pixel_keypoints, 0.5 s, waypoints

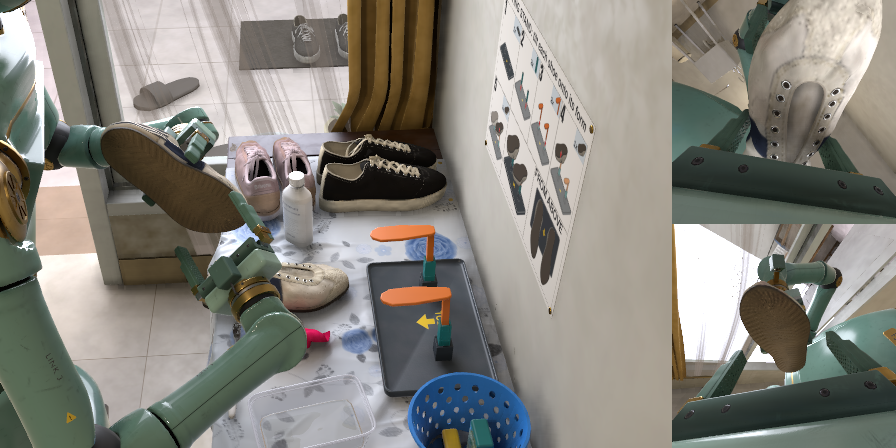R -183 5 1210, -50 -72 48, -70 66 26, 110. L -243 -70 1224, 1 41 -91, 71 -65 -28, 84. Base. Camera 1028, 0 -77 -63

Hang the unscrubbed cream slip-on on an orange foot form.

R412597501404459501346547501 L347390500356396500313460498 B500500500
